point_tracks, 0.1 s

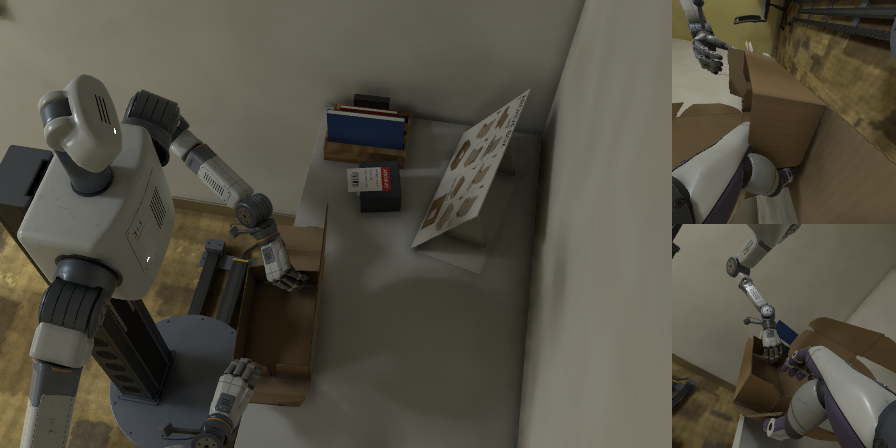R -220 359 1752, 19 -2 98, 23 -97 -7, 71, tips 14 3 124, 21 89 126, 4 89 125, -12 90 122, -28 92 108. L -98 149 1995, 67 47 58, 14 -84 52, 0, tips 16 -38 124, 22 -50 124, 5 -50 126, -12 -51 121, -28 -50 109. Camera 1793, -3 -52 -85
0: (219.9, 394.5, 1.634)
1: (233.1, 401.1, 1.755)
2: (242.0, 362.3, 1.749)
3: (0.014, 0.003, 0.124)
4: (0.021, 0.089, 0.126)
5: (0.004, 0.089, 0.125)
6: (-0.012, 0.090, 0.122)
7: (-0.028, 0.092, 0.108)
10: (263.1, 260.5, 1.925)
11: (297.4, 277.7, 2.000)
12: (296.1, 284.5, 1.989)
13: (0.016, -0.038, 0.124)
14: (0.022, -0.050, 0.124)
15: (0.005, -0.050, 0.126)
16: (-0.012, -0.051, 0.121)
17: (-0.028, -0.050, 0.109)

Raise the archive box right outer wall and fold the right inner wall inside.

0: (225.1, 367.3, 1.639)
1: (235.9, 380.2, 1.756)
2: (243.3, 341.5, 1.760)
3: (0.015, 0.006, 0.124)
4: (0.021, 0.090, 0.126)
5: (0.004, 0.090, 0.125)
6: (-0.013, 0.090, 0.122)
10: (263.2, 262.3, 1.940)
11: (297.3, 279.0, 2.014)
12: (296.1, 285.9, 2.004)
13: (0.018, -0.064, 0.112)
14: (0.020, -0.039, 0.118)
15: (0.005, -0.042, 0.121)
16: (-0.012, -0.049, 0.120)
17: (-0.027, -0.049, 0.109)
